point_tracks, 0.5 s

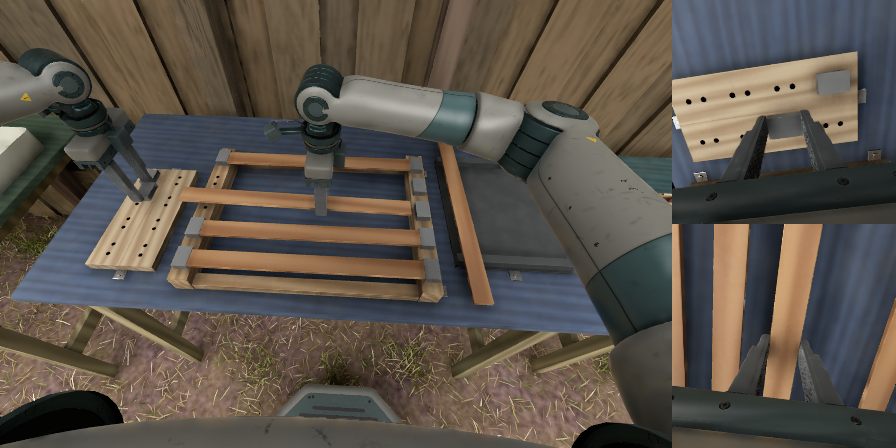R -32 -49 672, -3 59 81, 6 -81 59, 37. L -450 -84 685, -1 58 81, 6 -81 58, 44. Base. Head 3 54. Camera 576, 0 -59 -81
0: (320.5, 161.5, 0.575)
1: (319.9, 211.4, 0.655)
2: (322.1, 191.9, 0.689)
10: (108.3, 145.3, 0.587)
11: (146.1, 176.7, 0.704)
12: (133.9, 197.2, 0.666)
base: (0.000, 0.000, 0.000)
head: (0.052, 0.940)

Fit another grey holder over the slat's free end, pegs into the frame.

0: (320.2, 164.5, 0.582)
1: (319.8, 211.7, 0.665)
2: (321.6, 195.8, 0.693)
10: (138.8, 150.9, 0.578)
11: (171.3, 183.5, 0.691)
12: (162.1, 201.3, 0.659)
base: (0.000, 0.000, 0.001)
